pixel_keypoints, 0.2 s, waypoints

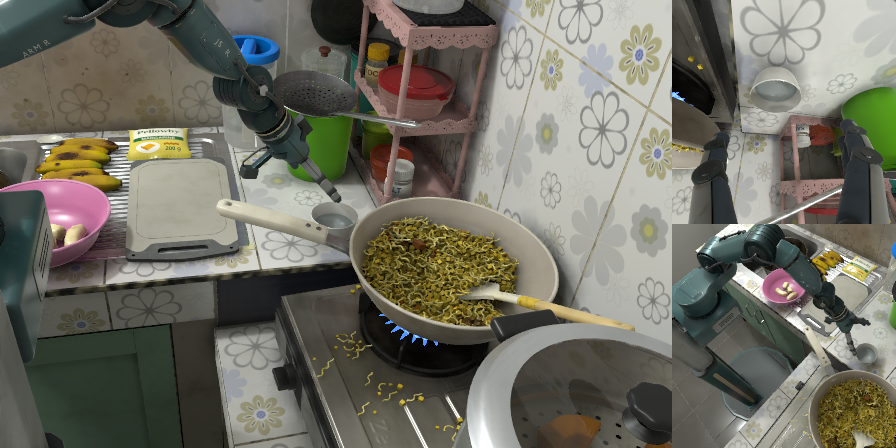R -35 -79 1073, 43 51 75, -52 -53 66, 106, tips 0 -63 122, 10 62 123, -10 62 123. Camera 1495, 8 -81 -58

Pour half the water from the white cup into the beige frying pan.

R444385515497476515460422514i500500500m500500500
